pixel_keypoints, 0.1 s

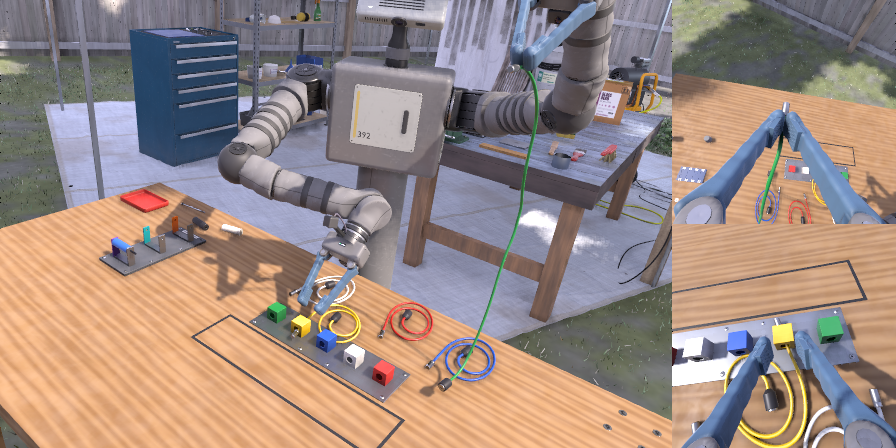R -50 169 1129, -52 81 -28, -79 -33 51, 30. L 251 -224 698, -53 79 -31, -79 -33 51, 0. Camera 712, 9 -89 -44

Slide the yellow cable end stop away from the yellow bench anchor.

R504547500 L722160500681246498692249502
